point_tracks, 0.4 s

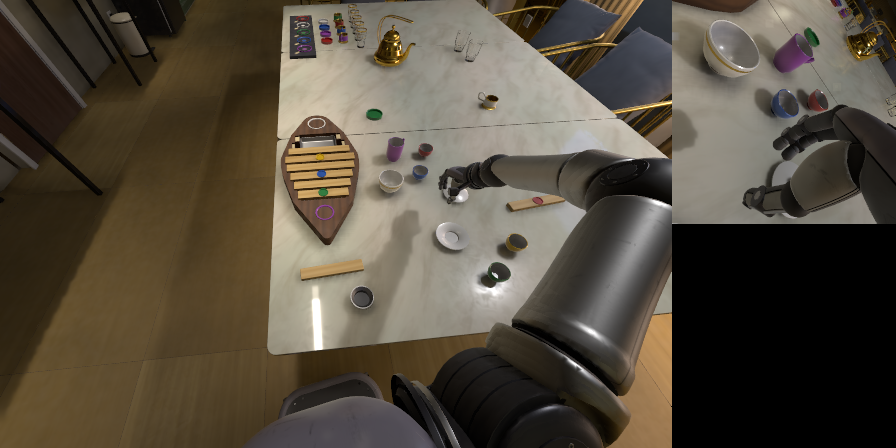R 321 -91 765, 0 57 82, -18 -81 56, 41, tips 14 11 106, 18 65 106, 4 65 106, -8 34 55. Base. Head -15 55. Camera 675, 0 -57 -82
0: (461.6, 160.2, 0.666)
1: (449.7, 199.7, 0.748)
2: (441.1, 184.3, 0.782)
3: (0.014, 0.011, 0.106)
4: (0.018, 0.065, 0.106)
5: (0.004, 0.065, 0.106)
6: (-0.008, 0.034, 0.055)
base: (0.000, 0.000, 0.000)
head: (-0.262, 0.958)

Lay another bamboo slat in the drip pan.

0: (461.3, 160.2, 0.666)
1: (449.6, 199.7, 0.748)
2: (441.0, 184.1, 0.782)
5: (0.004, 0.064, 0.105)
base: (-0.024, -0.123, 0.014)
